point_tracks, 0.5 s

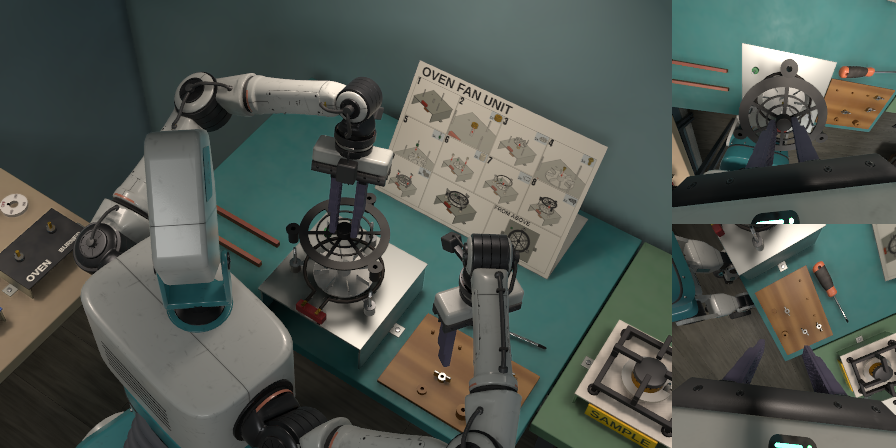R 215 205 1575, -1 62 78, 94 -27 22, 70. L 15 5 1713, -9 79 60, 96 23 -17, 28. Base. Camera 2419, 1 -62 -79
0: (475.4, 308.2, 1.481)
1: (441.1, 357.0, 1.565)
2: (491.2, 340.5, 1.585)
10: (350.0, 169.8, 1.640)
11: (356.6, 228.7, 1.709)
12: (330.7, 222.4, 1.717)
base: (0.000, 0.000, 0.000)

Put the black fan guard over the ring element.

0: (475.3, 308.1, 1.481)
1: (441.0, 356.9, 1.565)
2: (491.1, 340.4, 1.585)
10: (351.2, 179.7, 1.647)
11: (348.9, 236.2, 1.718)
12: (338.5, 233.0, 1.722)
